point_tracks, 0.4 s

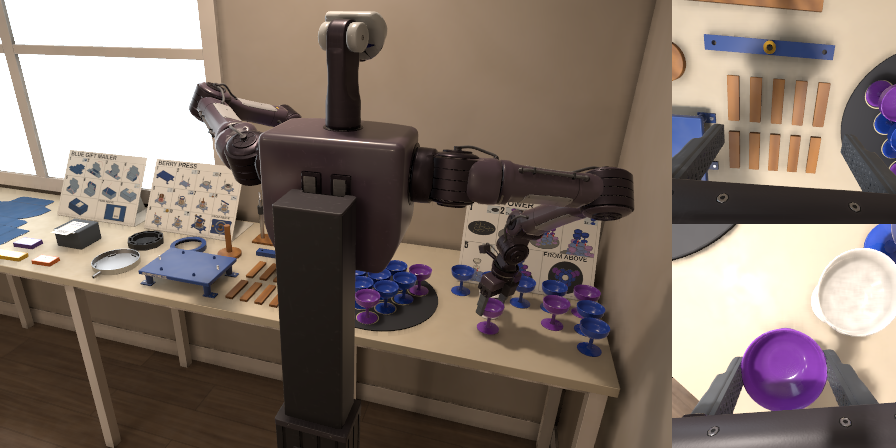R 438 234 1417, -10 82 56, 86 -22 47, 72. L -162 -75 1675, 0 91 41, 94 13 -30, 110. Base. Camera 877, -1 -91 -41
0: (501.7, 273.1, 1.350)
1: (477.8, 310.3, 1.396)
2: (500.8, 300.8, 1.439)
10: (284.9, 166.1, 1.626)
11: (304.5, 202.8, 1.655)
12: (268.9, 198.3, 1.694)
base: (0.000, 0.000, 0.000)

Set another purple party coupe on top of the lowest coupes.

0: (493.5, 250.7, 1.341)
1: (470.8, 288.5, 1.389)
2: (492.1, 280.3, 1.428)
10: (284.8, 166.0, 1.624)
11: (304.4, 202.7, 1.654)
12: (268.8, 198.2, 1.693)
